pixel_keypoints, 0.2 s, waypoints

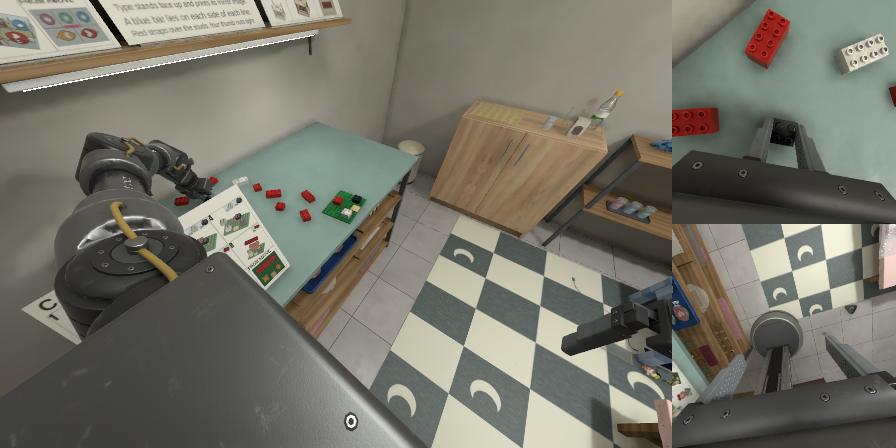R 325 169 237, -1 67 74, 77 48 -43, 110. L -524 -106 922, 1 35 94, 100 3 -2, 30. Base. Head 40 47. Camera 637, 1 -68 -74

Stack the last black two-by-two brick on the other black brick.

R914695500730672499880816500 L353431482374455484370455484 B499500500
